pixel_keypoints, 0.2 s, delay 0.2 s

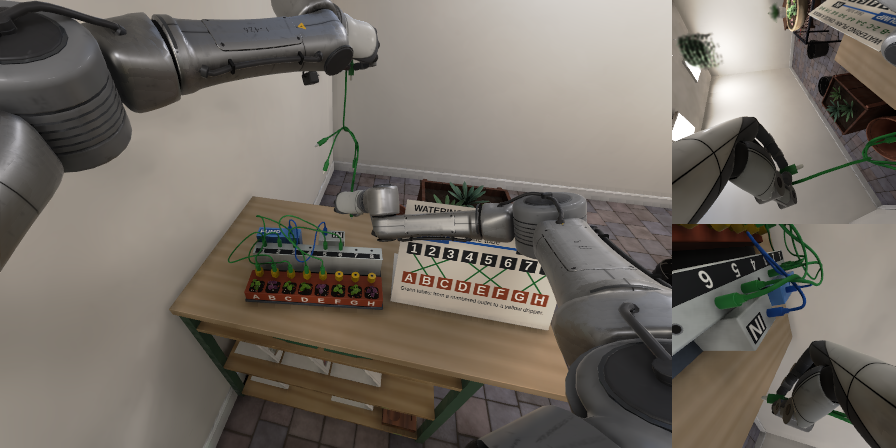R 49 -43 921, 18 9 98, -97 -15 19, 0, tips 17 38 133, 18 60 135, 7 47 73, -11 44 64. L 35 -360 629, -12 -20 97, -99 9 -10, 0, tips 18 -40 122, 19 -61 123, 7 -49 68, -11 -47 60. Base. Head -19 42. Camera 714, 0 -74 -67

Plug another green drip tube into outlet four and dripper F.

R508471501t505540479i508460475m500501495r499503496 L523231502509265501517265501t502472482i505524485m500500499r500500500 B500500500 E501500
